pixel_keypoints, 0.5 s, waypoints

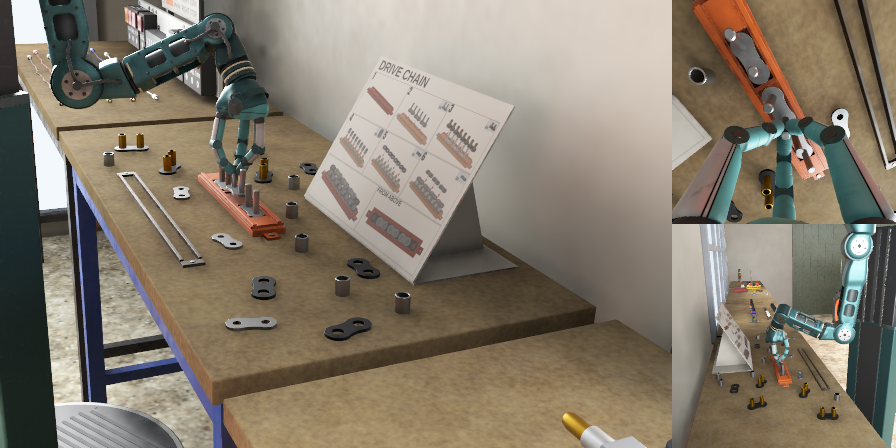R -182 -105 1623, -12 97 22, -84 -22 50, 5, tips 0 -9 152, 10 6 152, -10 6 151. Base. Camera 551, 4 -93 -35

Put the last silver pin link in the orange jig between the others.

R407323502408421500395417502t500518489i477487484m522487484 B500500500
